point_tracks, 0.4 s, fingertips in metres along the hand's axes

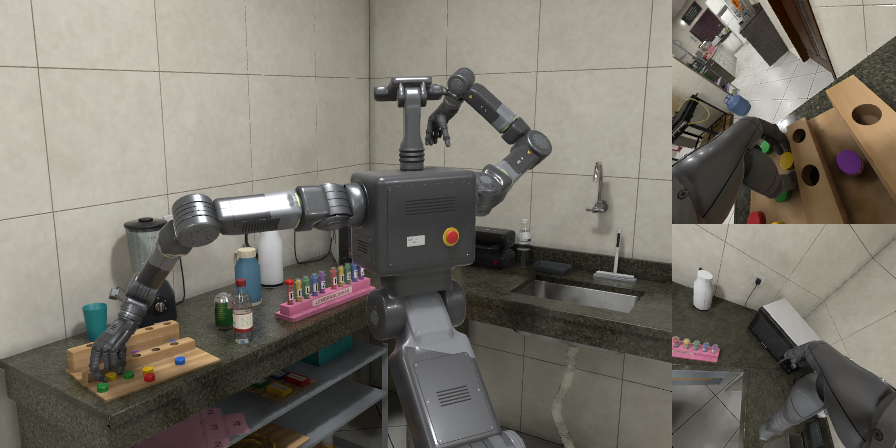R 339 -270 2063, 2 98 19, -40 -17 90, 96, tips 15 -12 123, 21 106 124, 4 106 125, -13 107 122, -28 104 102. L -560 372 1548, 2 98 19, 58 -17 79, 33, tips 15 -23 124, 24 -71 125, 6 -71 125, -10 -41 66, -21 -39 60. Base. Camera 681, -1 -98 -19
0: (437.5, 104.8, 2.040)
1: (446.7, 142.5, 2.011)
2: (427.7, 140.7, 2.116)
3 thumb: (0.015, -0.012, 0.123)
4 index: (0.021, 0.106, 0.124)
5 middle: (0.004, 0.106, 0.125)
6 ring: (-0.013, 0.107, 0.122)
7 little: (-0.028, 0.104, 0.102)
10: (105.6, 326.6, 1.525)
11: (119.2, 368.6, 1.569)
12: (100.6, 376.3, 1.527)
13 thumb: (0.015, -0.023, 0.124)
14 index: (0.024, -0.071, 0.125)
15 middle: (0.006, -0.071, 0.125)
16 ring: (-0.010, -0.041, 0.066)
17 little: (-0.021, -0.039, 0.060)
base: (0.000, 0.000, 0.000)

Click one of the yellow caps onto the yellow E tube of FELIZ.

0: (437.6, 104.8, 2.040)
1: (446.9, 142.5, 2.011)
2: (427.8, 140.7, 2.116)
10: (105.6, 326.8, 1.525)
11: (117.4, 369.4, 1.565)
12: (102.3, 375.7, 1.531)
13 thumb: (0.015, -0.027, 0.124)
14 index: (0.024, -0.063, 0.125)
15 middle: (0.006, -0.066, 0.125)
16 ring: (-0.010, -0.041, 0.065)
